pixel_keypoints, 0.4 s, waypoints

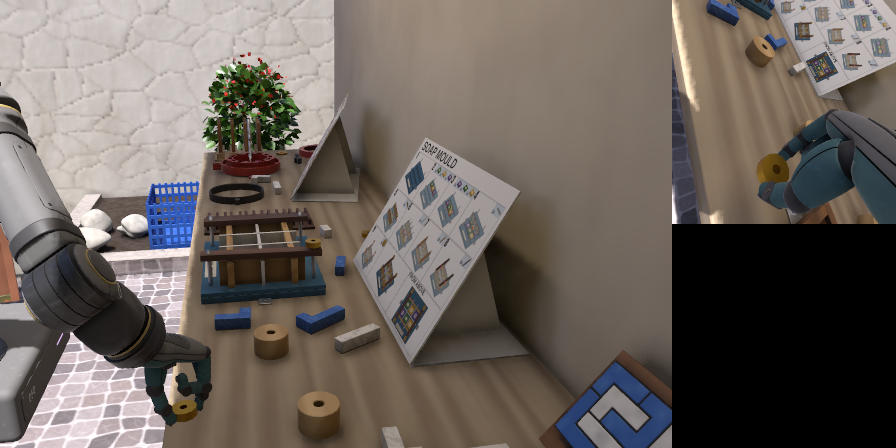R -172 209 687, 1 95 32, 71 -23 67, 12, tips 12 22 104, 13 57 105, 5 37 56. Base. Camera 490, 0 -95 -32

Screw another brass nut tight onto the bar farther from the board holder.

R348563614350700613361688604t502515496i502485496m500501497
